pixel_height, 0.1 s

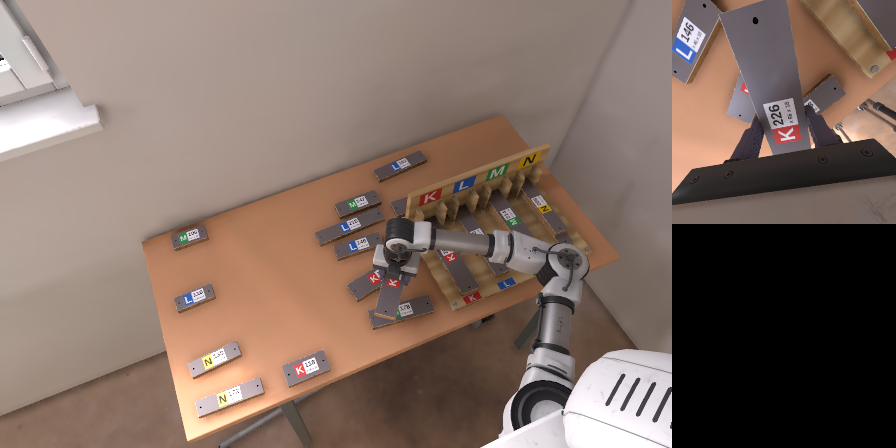R 100 1208 595, 0 100 0, 96 0 -27, 55. Base. Camera 1322, -4 84 54, 100 5 0

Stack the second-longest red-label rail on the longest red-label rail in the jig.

R410267125500481500490 B500500500
